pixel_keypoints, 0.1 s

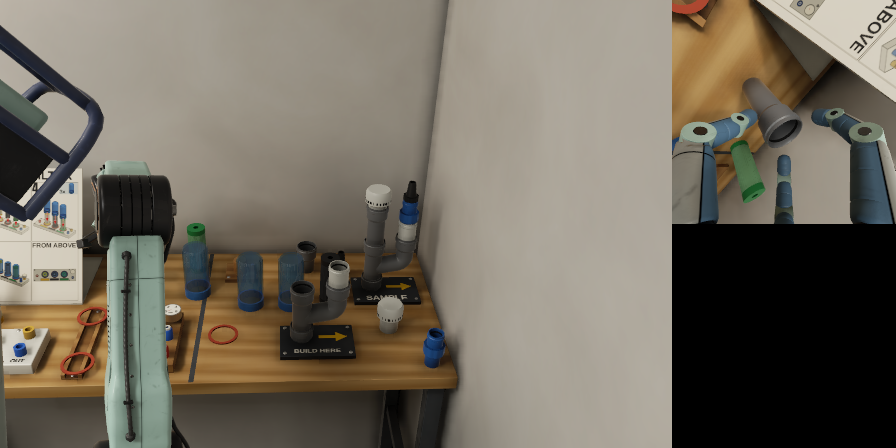R -472 41 1447, -21 43 88, -21 -90 39, 70, tips 0 -43 147, 38 22 147, -38 22 147. Base. Camera 896, 4 -87 -50

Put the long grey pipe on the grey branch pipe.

R287499505293558505290508503t500500500i500500500m500500500 B500500500
